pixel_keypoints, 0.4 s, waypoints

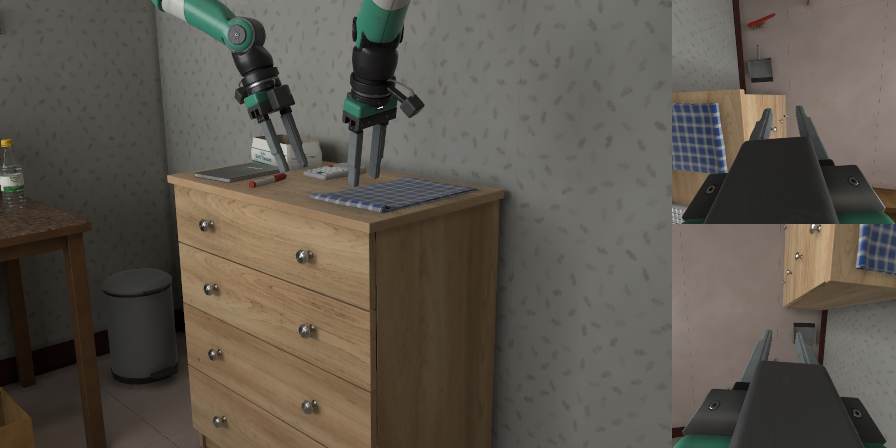R 46 -82 1172, -6 83 56, 76 -32 56, 34. L -80 -113 1304, 35 93 12, -69 34 -64, 34. Base. Camera 500, -2 -97 -25

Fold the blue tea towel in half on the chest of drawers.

R533325501 L433315501 B540537501
